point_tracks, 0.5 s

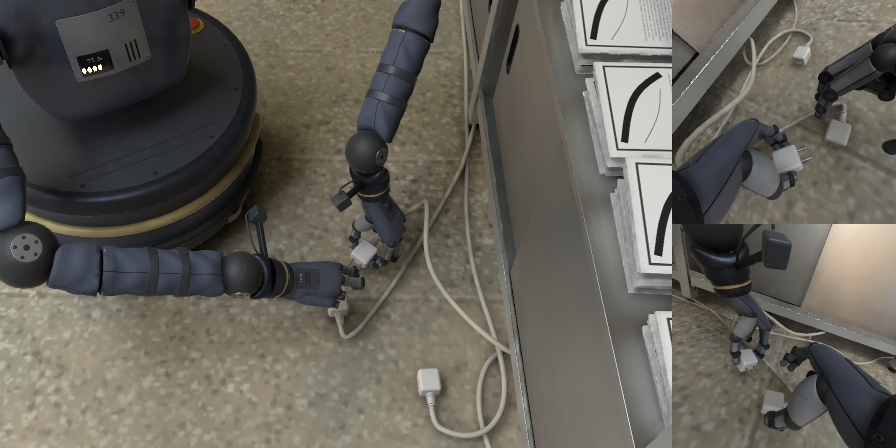R -9 102 1367, 20 22 95, 98 -5 -20, 70, tips 15 4 125, 24 89 126, 6 90 125, -10 40 66, -22 39 60. L 53 50 1448, -38 51 77, -79 -61 2, 32, tips 16 -27 124, 25 -73 125, 7 -75 125, -10 -43 56, -22 -42 51. Camera 1273, 2 -57 -82
0: (314.7, 269.4, 1.253)
1: (305.3, 281.4, 1.376)
2: (355.1, 279.8, 1.358)
3: (0.015, 0.004, 0.125)
4: (0.024, 0.089, 0.126)
5: (0.006, 0.090, 0.125)
6: (-0.010, 0.040, 0.066)
7: (-0.022, 0.039, 0.060)
10: (391.1, 216.6, 1.356)
11: (352.1, 241.3, 1.448)
12: (374.0, 258.3, 1.448)
13: (0.016, -0.027, 0.124)
14: (0.025, -0.073, 0.125)
15: (0.007, -0.075, 0.125)
16: (-0.010, -0.043, 0.056)
17: (-0.022, -0.042, 0.051)

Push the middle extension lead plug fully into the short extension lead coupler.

0: (317.8, 262.2, 1.263)
1: (308.4, 291.3, 1.375)
2: (357.5, 280.8, 1.364)
3: (0.015, 0.005, 0.125)
5: (0.006, 0.089, 0.125)
7: (-0.021, 0.039, 0.059)
10: (390.4, 216.0, 1.357)
11: (354.8, 243.5, 1.449)
12: (370.6, 255.6, 1.448)
13: (0.023, -0.059, 0.110)
14: (0.022, -0.053, 0.120)
15: (0.006, -0.054, 0.118)
